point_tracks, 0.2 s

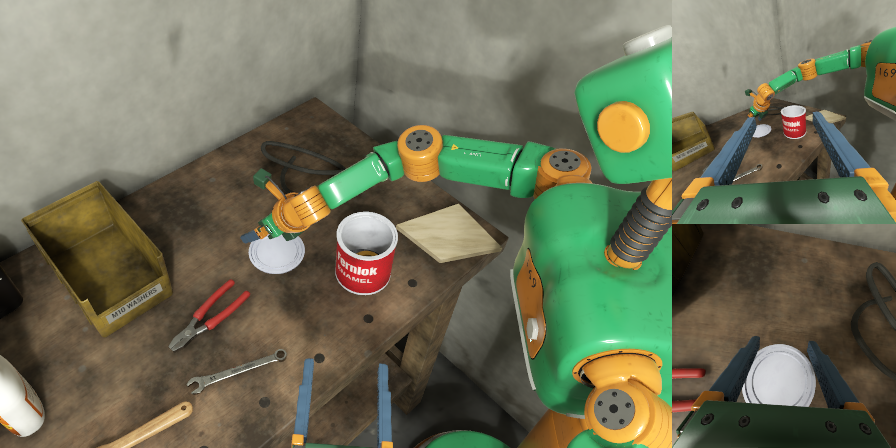R -149 6 1122, -47 15 87, 69 -55 47, 68. L 12 184 696, 6 -71 70, 100 7 -1, 80. Camera 905, 3 -64 -76
0: (283.6, 216.0, 1.017)
1: (243.5, 238.5, 1.102)
2: (276.6, 214.0, 1.143)
10: (339.8, 471.1, 0.612)
11: (385.1, 374.7, 0.695)
12: (304.3, 368.9, 0.696)

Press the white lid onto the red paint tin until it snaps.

0: (281.5, 220.7, 1.036)
1: (241.4, 242.3, 1.119)
2: (273.8, 218.0, 1.160)
10: (339.4, 471.2, 0.612)
11: (384.8, 374.8, 0.695)
12: (304.0, 369.0, 0.696)
